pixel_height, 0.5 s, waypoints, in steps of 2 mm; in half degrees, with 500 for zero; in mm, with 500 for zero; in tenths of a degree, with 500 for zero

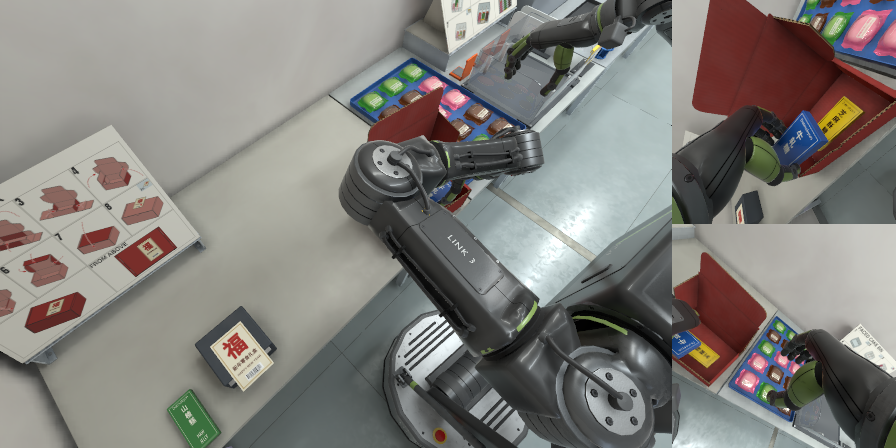R 386 464 586, 0 100 0, -73 0 68, 60, tips 15 9 124, 21 84 125, 4 85 125, -12 85 122, -28 87 109. L 214 644 437, -27 94 -23, 55 -5 -83, 51, tips 16 -13 124, 20 -79 125, 5 -79 125, -12 -73 122, -27 -88 109. Base. Camera 1597, 0 87 48, 100 0 0

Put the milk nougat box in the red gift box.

R527080566500500500501t500500500i500500500m500500500l500499500 L421185451505495502485t501483497i499511499m501506499l500499500 B500500500
